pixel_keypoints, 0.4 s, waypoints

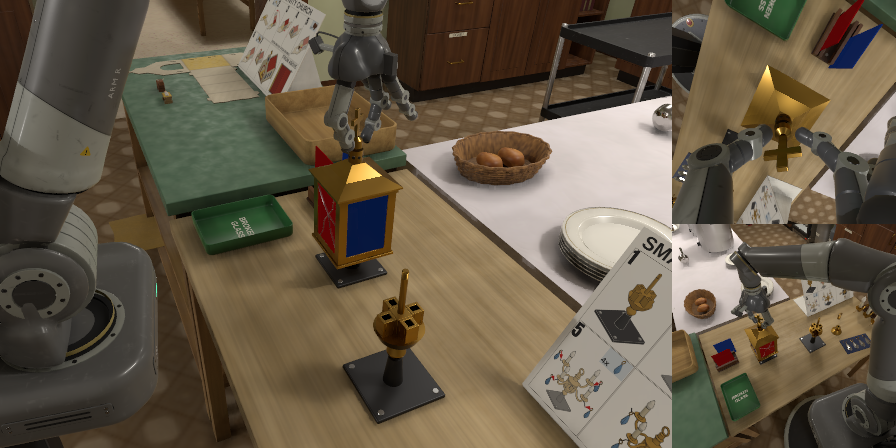R 37 -153 953, -2 83 56, 64 -42 65, 29, tips 0 -27 176, 30 125 157, 0 25 178, -30 122 160. Camera 1456, 2 -83 -56

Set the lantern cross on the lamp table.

R524264499505366514536366485t500500500i500500500m500500500r500504496
